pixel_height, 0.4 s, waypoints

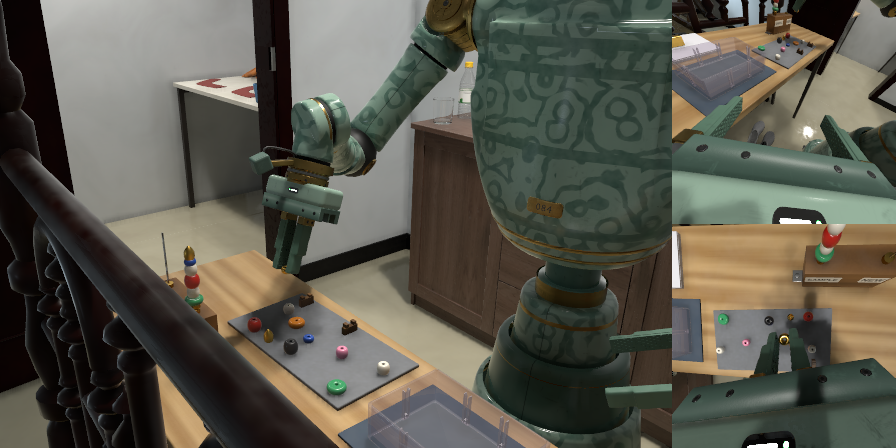R -75 371 793, -24 92 -30, -78 0 63, 16. L 335 422 599, -84 37 39, 43 2 90, 110. Base. Camera 497, 0 36 93, 100 1 0

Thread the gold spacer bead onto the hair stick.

R227226168500499500484 L619368075 B500500500
